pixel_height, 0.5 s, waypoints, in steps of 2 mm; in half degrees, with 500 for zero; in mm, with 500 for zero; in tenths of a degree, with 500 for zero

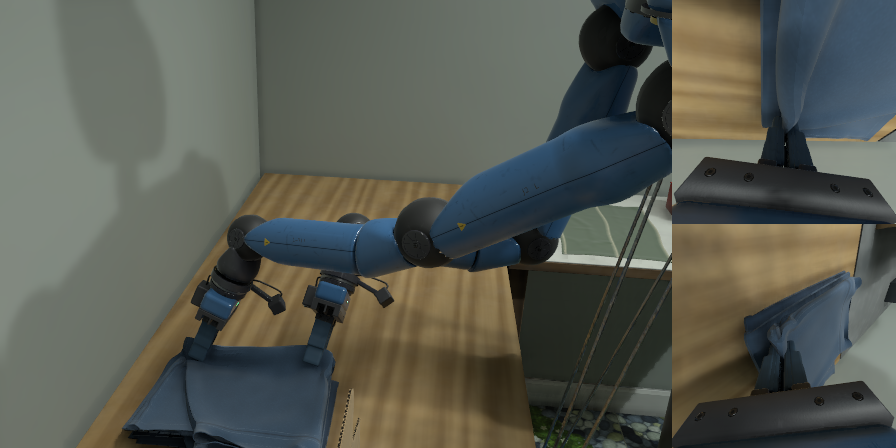R -30 699 1022, -30 76 -57, -10 -62 -78, 9. L -224 699 1042, -41 91 -9, -13 -16 -98, 8. Base. Camera 1546, 0 40 91, 100 -1 0

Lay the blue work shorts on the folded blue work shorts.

R313357423500500500539 L199349423500500500540 B500500500
